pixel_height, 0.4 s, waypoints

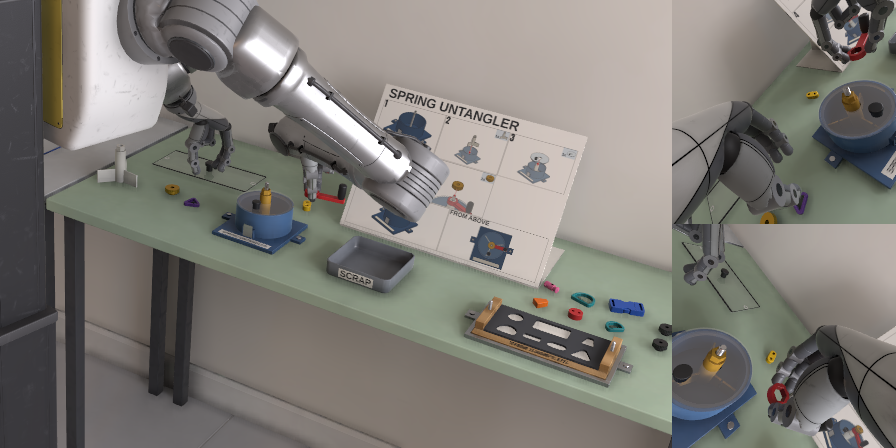R 45 832 1804, 6 100 1, 3 -1 100, 20, tips 15 30 134, 26 66 135, 7 66 135, -11 46 60. L -164 830 1865, -1 100 0, -74 -1 -68, 36, tips 14 -25 134, 25 -77 135, 6 -77 136, -11 -43 71. Base. Camera 930, 5 45 89, 99 -11 0

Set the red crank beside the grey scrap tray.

R329224027501486497485t501520494i498489496m500492497r500500500 L230166119500534499501t500501500i500500500m500500500r500500499 B500500500
